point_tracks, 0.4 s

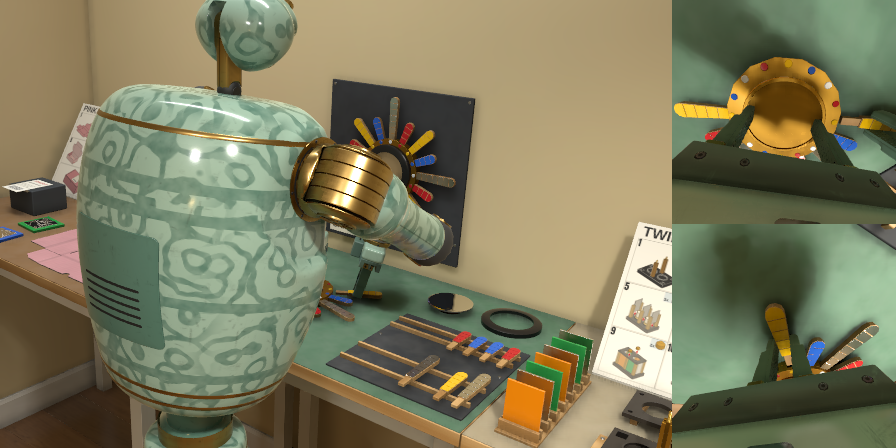R 51 147 1629, -30 90 31, -6 31 -95, 17. L -81 130 1632, -5 95 32, 98 12 -18, 80. Base. Camera 667, 5 -95 -31
0: (374.8, 240.8, 1.591)
1: (357.8, 285.3, 1.647)
2: (357.4, 292.0, 1.611)
10: (300.9, 230.5, 1.594)
11: (320.5, 283.9, 1.623)
12: (277.5, 278.0, 1.641)
base: (0.000, 0.000, 0.000)

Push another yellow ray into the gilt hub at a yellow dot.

0: (369.2, 241.3, 1.592)
1: (352.4, 287.3, 1.640)
2: (352.1, 290.9, 1.621)
10: (301.2, 231.1, 1.594)
11: (322.4, 284.7, 1.623)
12: (276.0, 278.3, 1.643)
